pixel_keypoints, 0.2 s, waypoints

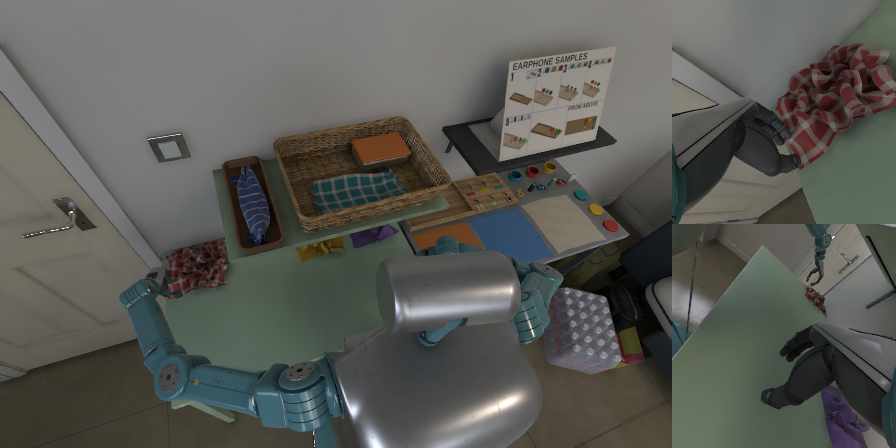R 204 196 1121, -9 57 82, -100 -6 -7, 60, tips 15 9 125, 21 84 125, 5 85 125. L -558 211 1106, -6 55 83, 33 80 -50, 28, tips 15 -26 124, 21 -68 125, 4 -68 125. Base. Camera 1095, 6 -58 -81

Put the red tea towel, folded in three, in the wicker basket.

R569560500569586500550584501t500506500i500496500m500496500 L319572511334607508333584512t500500500i500500500 B500500500
